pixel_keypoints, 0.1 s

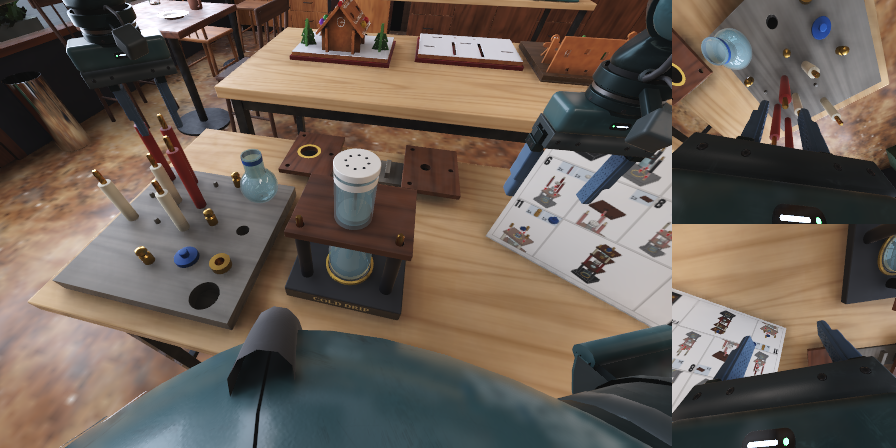R 296 -48 377, -1 66 75, -99 -12 9, 88. L -292 -167 450, -1 65 76, -86 38 -34, 42. Base. Head -11 49. Camera 1175, 0 -65 -76

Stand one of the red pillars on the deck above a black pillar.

R779319500 L278222507301355506341341506 B500500500
